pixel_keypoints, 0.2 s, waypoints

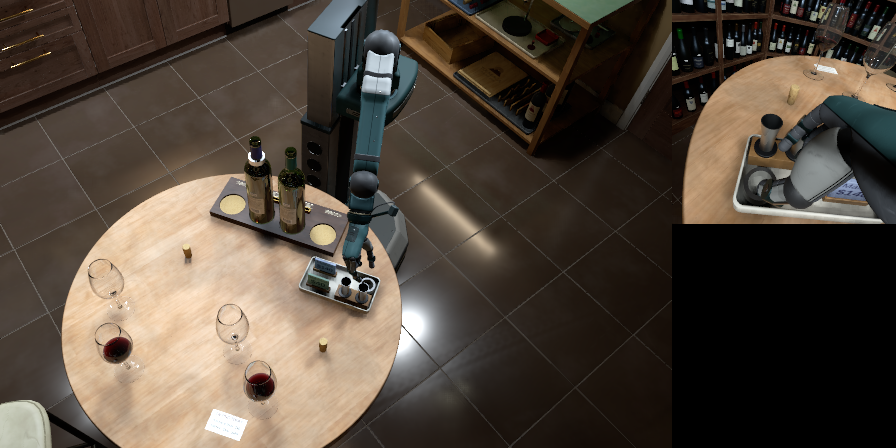R 77 126 1601, 32 76 57, -63 62 -47, 25, tips 15 19 124, 15 75 125, 7 43 74. Base. Camera 1451, 4 -58 -81

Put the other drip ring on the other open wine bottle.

R517533516534574514526588517t500505500i500496500m500501499 B500500500
